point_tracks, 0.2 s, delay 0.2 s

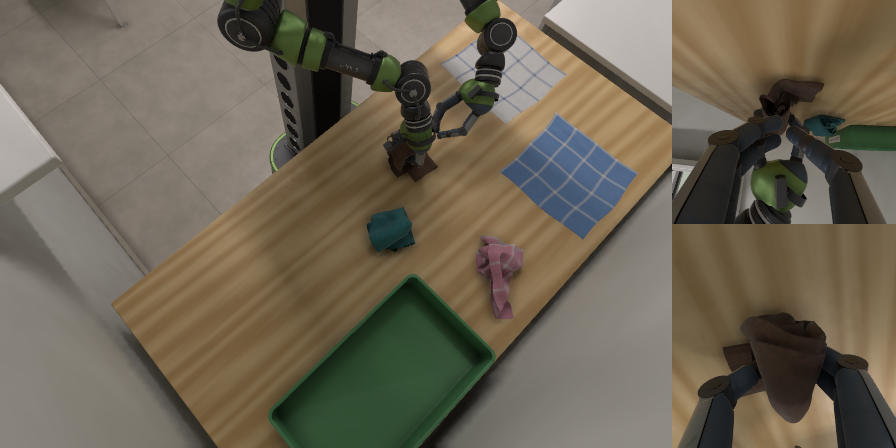R 178 -181 1056, -7 23 97, -51 -84 16, 11, tips 0 -13 143, 12 15 145, -12 16 146. L 259 -233 1019, -67 61 42, 55 79 -28, 4, tips 0 11 146, 12 -10 146, -12 -10 147. Base. Camera 1750, 1 -33 -94
0: (416.5, 132.1, 0.939)
1: (407.4, 157.8, 1.053)
2: (401.0, 148.0, 1.058)
3: (0.000, -0.013, 0.143)
4: (0.012, 0.015, 0.145)
5: (-0.012, 0.016, 0.146)
10: (478.3, 93.3, 0.968)
11: (441.8, 132.7, 1.016)
12: (435.9, 125.8, 1.022)
13: (0.000, 0.011, 0.146)
14: (0.012, -0.010, 0.146)
15: (-0.012, -0.010, 0.147)
base: (0.000, 0.000, 0.000)

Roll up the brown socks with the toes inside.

0: (423.0, 140.0, 0.932)
1: (406.3, 154.8, 1.051)
2: (402.6, 147.9, 1.049)
3: (0.000, 0.007, 0.133)
4: (0.012, -0.002, 0.138)
5: (-0.012, -0.001, 0.138)
10: (478.2, 93.3, 0.968)
11: (441.9, 132.8, 1.016)
12: (435.9, 125.7, 1.023)
